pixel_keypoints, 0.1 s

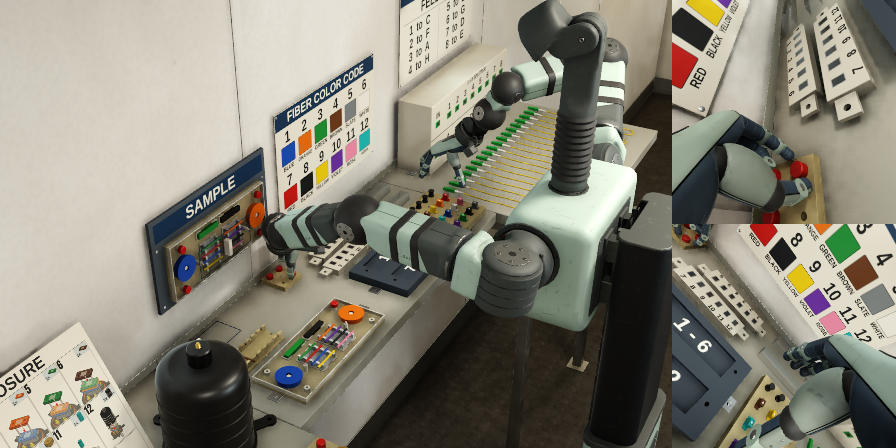R 240 -103 2118, 2 86 51, -85 -26 46, 81, tips 13 -10 103, 18 89 104, 3 90 105, -11 90 102. L -98 102 2089, 3 83 56, -3 56 -83, 13, tips 12 -21 104, 13 -57 106, 5 -36 62, -9 -34 55. Base. Camera 1194, -2 -85 -52

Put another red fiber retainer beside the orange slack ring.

R607359500 L452501500455572502456562499t500495500i500507499m500500500r500500500 B500500500
